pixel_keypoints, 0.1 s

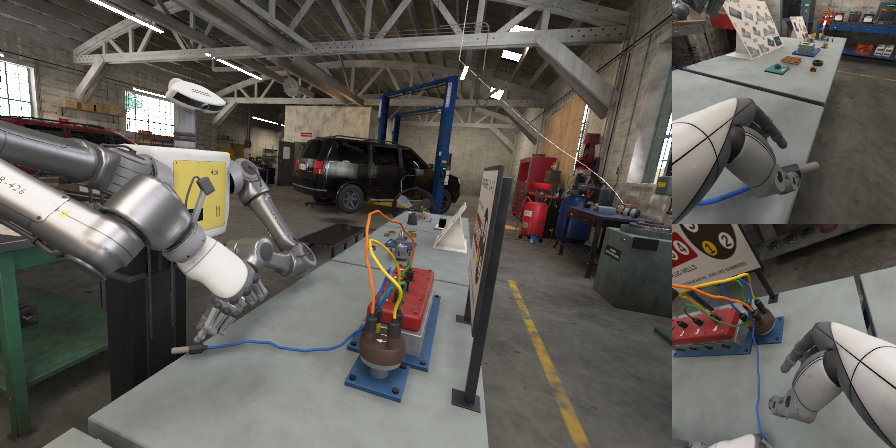R -164 115 613, 1 43 90, 79 55 -27, 22, tips 14 24 134, 17 78 135, 7 47 80, -11 43 71. L -314 247 761, -61 79 -4, -33 -20 92, 23, tips 14 -24 134, 17 -79 135, 6 -47 80, -11 -43 71. Base. Camera 461, 8 -98 -18

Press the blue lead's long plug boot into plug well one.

R392559500402579501421602499t500500500i500500500m500500500r500500500 L395609505364662510362679502t499501500i500500500m500500500r500500500 B500500500
